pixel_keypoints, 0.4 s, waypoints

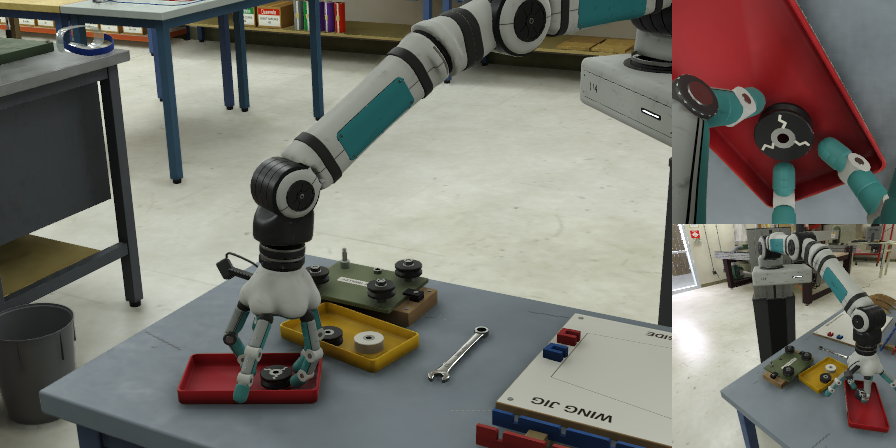R -79 195 1398, -6 95 29, 100 6 -1, 53, tips 0 -35 147, 112 -36 129, 20 28 147, -20 27 147, -112 -37 129. Base. Camera 690, -4 -94 -35

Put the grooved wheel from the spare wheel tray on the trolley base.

R445541493412665495469673491t500500500i500500500m500500500r500500500l500500500
